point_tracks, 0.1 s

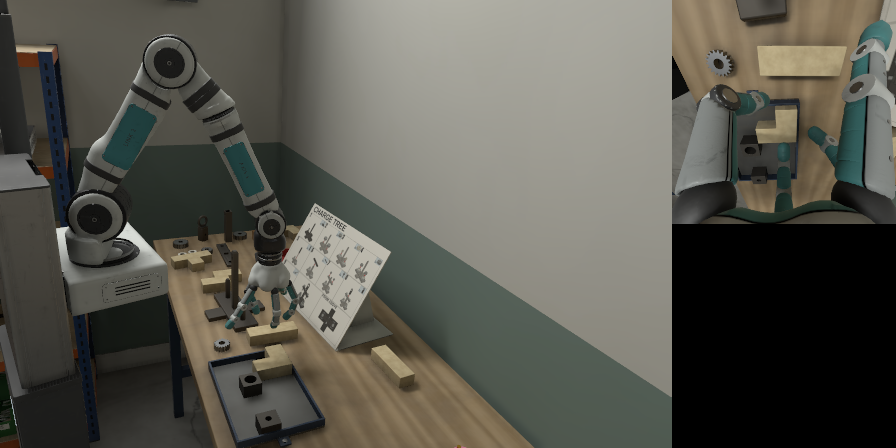R -169 229 1290, -5 93 35, 85 23 -47, 65, tips 0 -41 146, 107 -34 135, 24 33 146, -24 33 146, -108 -35 134. Base. Camera 797, 7 -93 -35
0: (268.6, 270.8, 1.248)
1: (255.1, 308.4, 1.310)
2: (281.9, 318.9, 1.270)
3: (0.000, -0.041, 0.146)
4: (0.107, -0.034, 0.135)
5: (0.024, 0.033, 0.146)
6: (-0.024, 0.033, 0.146)
7: (-0.108, -0.035, 0.134)
base: (0.000, 0.000, 0.000)

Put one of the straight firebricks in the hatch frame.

0: (265.4, 267.4, 1.262)
1: (255.3, 303.0, 1.334)
2: (275.0, 316.7, 1.277)
3: (0.000, -0.040, 0.146)
4: (0.111, -0.036, 0.130)
7: (-0.111, -0.036, 0.130)
